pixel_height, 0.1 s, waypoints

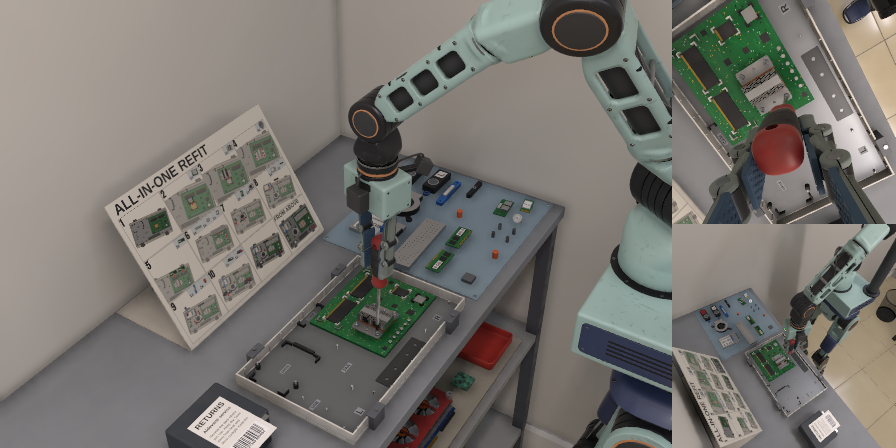R 39 883 1079, -1 100 2, 64 2 -77, 30. Base. Camera 1077, -2 60 80, 100 3 0

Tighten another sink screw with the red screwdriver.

R375259194499418500491 B500500500
